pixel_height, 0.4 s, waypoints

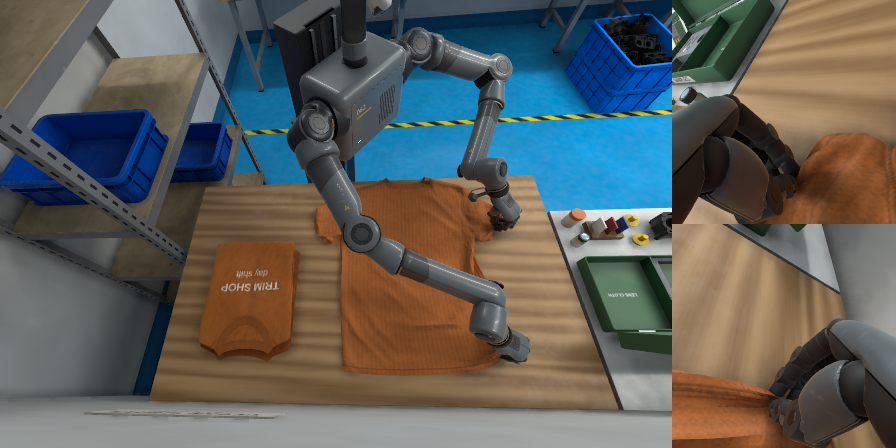R 388 941 113, -2 100 1, 92 2 -38, 0, tips 18 43 121, 25 59 124, 6 59 124, -13 54 121. L 466 941 490, -2 100 0, -75 -2 66, 0, tips 16 -45 120, 24 -57 124, 6 -55 123, -13 -54 121. Base. Camera 957, -7 87 48, 100 8 0

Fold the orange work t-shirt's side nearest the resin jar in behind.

R498343010500500501500t505531482i498477490m500487495r500498500 L493224010501500501500t506470483i498524489m500511495r500503500 B500500500
